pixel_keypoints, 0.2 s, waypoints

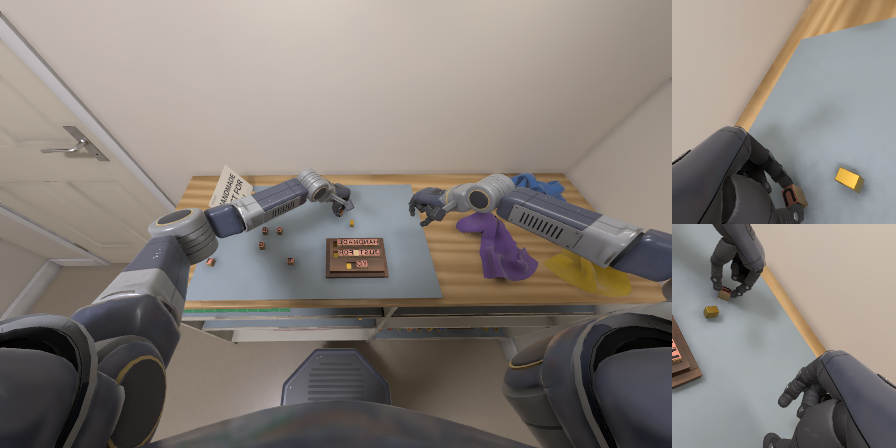R 254 -19 693, 0 58 82, -50 -71 50, 16, tips 15 25 124, 15 69 125, 6 43 74, -10 40 66, -22 39 60. L 16 -50 802, 0 58 82, -59 66 -47, 8, tips 15 -30 125, 15 -62 127, 7 -43 74, -10 -40 66, -21 -39 59. Base. Head 0 54. Camera 664, 0 -58 -82

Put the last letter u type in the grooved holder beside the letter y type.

R594449501584495500576483500t500500500i500500500m501500499r500501499l500500500 L504441494502480497505474491t501491497i501508496m500500498r500500498l500500498 B500500500 E495498
